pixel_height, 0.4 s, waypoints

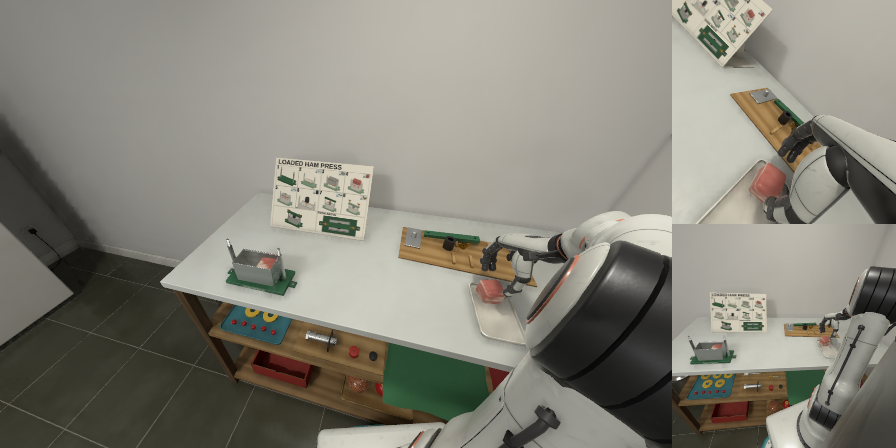R 474 527 460, 0 100 1, -2 -1 100, 71, tips 21 20 177, 34 113 178, 9 113 178, -14 57 94, -31 55 84. Base. Camera 625, 0 59 81, 100 0 0

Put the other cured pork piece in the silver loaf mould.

R493283068500508501501t500500500i500500500m500500500r500500500l501500500 B500500500
